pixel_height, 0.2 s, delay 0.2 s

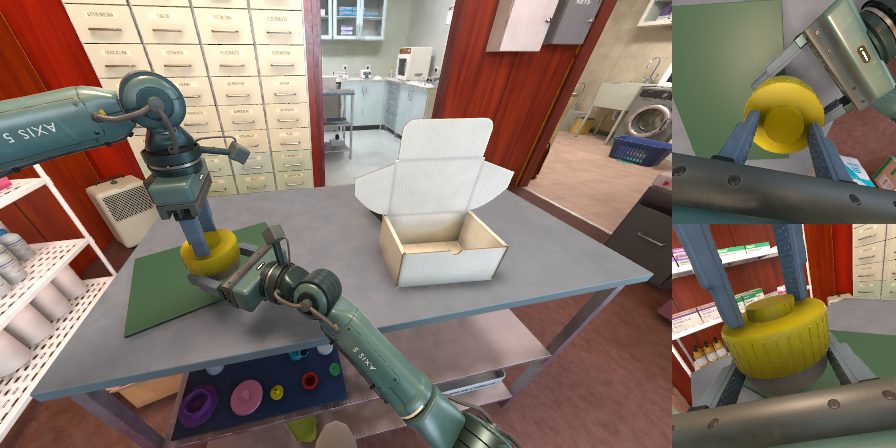R -220 311 330, -92 5 38, 38 -1 93, 80. L -222 252 329, 0 100 0, 24 0 -97, 54. Base. Head 0 34. Camera 408, 0 57 82, 100 0 0

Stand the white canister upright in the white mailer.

R215261098500500500490 L204236156500489500500
